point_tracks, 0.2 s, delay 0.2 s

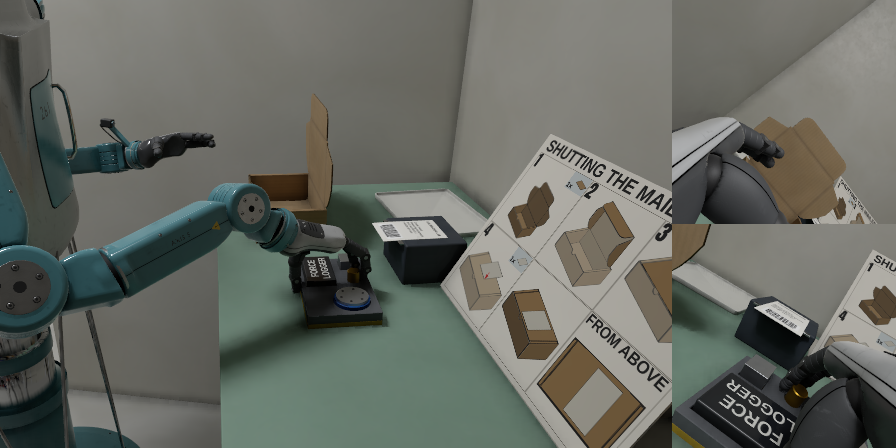R -13 87 919, 12 75 65, 96 -26 12, 89, tips 15 -6 124, 21 94 126, 4 102 125. L -322 -165 1197, 58 18 -79, -80 31 -51, 96, tips 15 12 123, 21 -106 124, 4 -106 125. Base. Camera 476, 4 -91 -40
0: (316.5, 221.0, 0.841)
1: (294.6, 285.3, 0.913)
2: (358.8, 267.2, 0.926)
3: (0.015, -0.006, 0.124)
4: (0.021, 0.094, 0.126)
5: (0.004, 0.102, 0.125)
10: (163.9, 141.7, 1.292)
11: (157.0, 152.0, 1.167)
12: (208.2, 138.7, 1.227)
13: (0.015, 0.012, 0.123)
14: (0.021, -0.106, 0.124)
15: (0.004, -0.106, 0.125)
base: (0.000, 0.000, 0.000)

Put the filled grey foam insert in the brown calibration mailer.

0: (317.4, 221.6, 0.841)
1: (300.9, 284.2, 0.914)
2: (354.3, 269.2, 0.925)
3: (0.016, 0.020, 0.125)
4: (0.021, 0.084, 0.126)
5: (0.004, 0.095, 0.126)
10: (164.2, 141.7, 1.292)
11: (157.3, 152.1, 1.167)
12: (208.5, 138.8, 1.227)
